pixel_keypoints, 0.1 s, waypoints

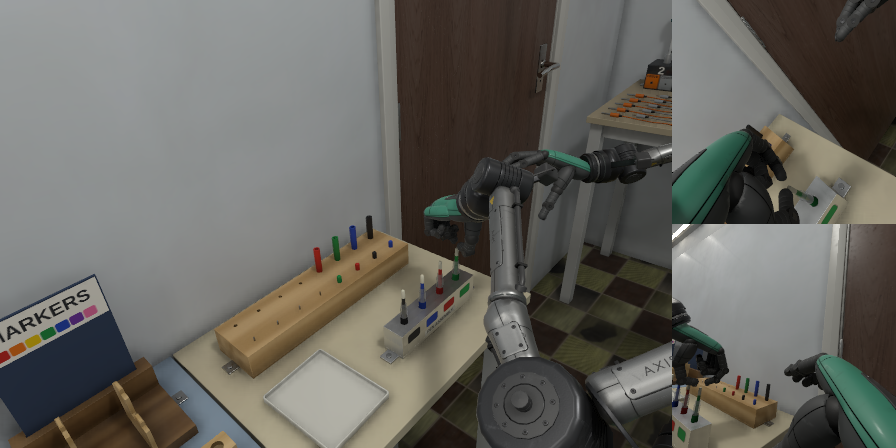R 371 -62 958, -73 69 1, -69 -73 -2, 96, tips 15 -12 123, 21 106 124, 4 106 125, -13 107 122, -28 104 102. L 211 42 859, 6 81 58, 39 52 -76, 3, tips 17 -32 106, 18 -57 108, 7 -44 71, -10 -40 64, -21 -39 58. Base. Camera 610, -10 -86 -51

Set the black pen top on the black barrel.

R729388499705483499665420500t500500500i500500500r500500500 L623438490622532488612517496t500504500i499492500m500500503r500500501l501500501 B500500500
